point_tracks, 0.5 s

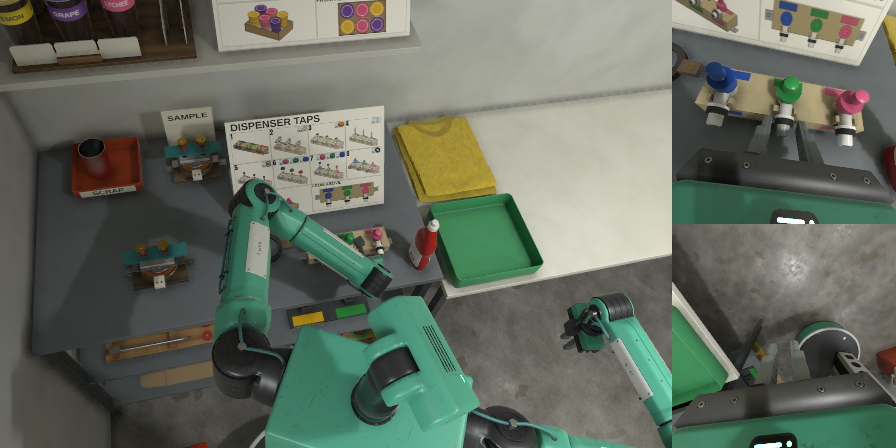R 595 302 1399, -10 52 85, 2 85 -52, 17. L 50 94 1602, -24 -25 94, 97 -15 21, 33. Base. Camera 1453, 10 -52 -85
0: (589.6, 323.1, 1.298)
1: (564.5, 333.4, 1.409)
2: (568.0, 347.2, 1.389)
10: (364.0, 268.4, 1.490)
11: (360.7, 253.4, 1.608)
12: (343.3, 256.5, 1.596)
base: (0.000, 0.000, 0.000)

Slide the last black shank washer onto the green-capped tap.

0: (589.5, 323.1, 1.298)
1: (564.5, 333.3, 1.409)
2: (568.0, 347.1, 1.390)
10: (363.5, 269.8, 1.486)
11: (360.4, 254.8, 1.604)
12: (343.0, 257.8, 1.593)
